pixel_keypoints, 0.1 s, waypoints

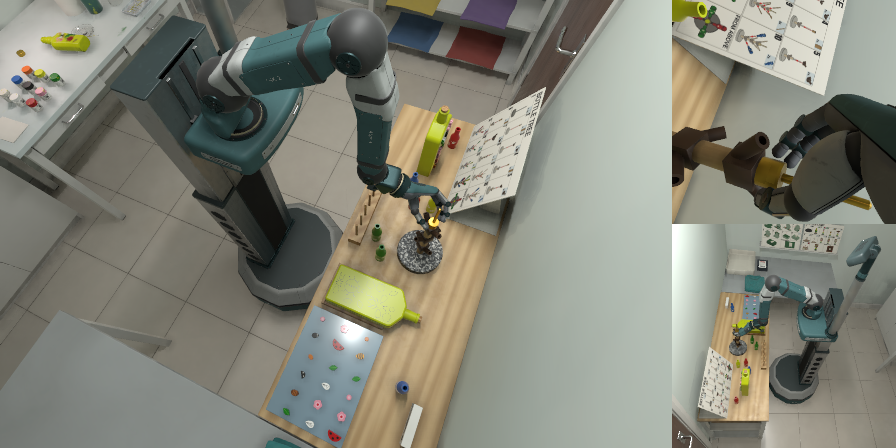R 266 -9 980, 39 87 30, 88 -44 15, 34, tips 15 22 125, 21 71 126, 4 71 125. Base. Camera 1163, -6 -40 -91

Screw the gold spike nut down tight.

R581435500588499501601488500t500506500i500494500m500495500 B500500500
